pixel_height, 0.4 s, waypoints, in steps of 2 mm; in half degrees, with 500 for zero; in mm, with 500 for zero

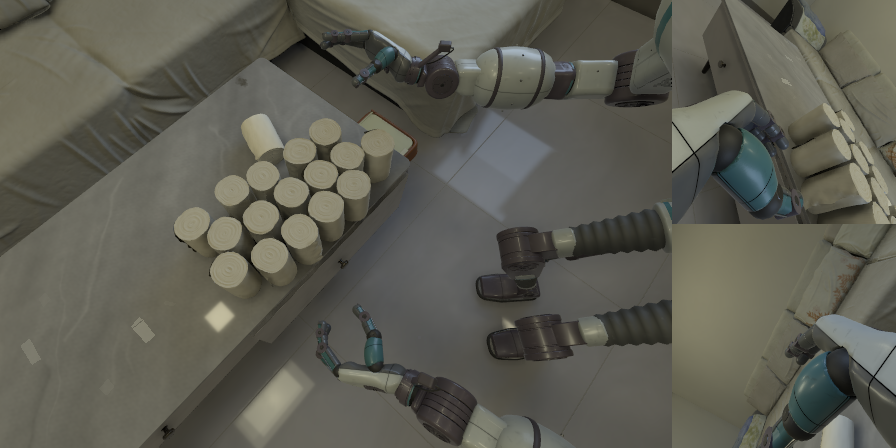R -6 601 668, -86 -17 -48, -47 -7 88, 119, tips 21 -14 152, 30 130 154, 6 130 155. L -16 755 91, -34 26 90, 89 -23 40, 59, tips 22 -18 153, 30 -98 155, 6 -97 155. Camera 1317, -3 92 39, 100 4 0

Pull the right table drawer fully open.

R342059358 L348304232477485455497t500499500i500501499m500501500
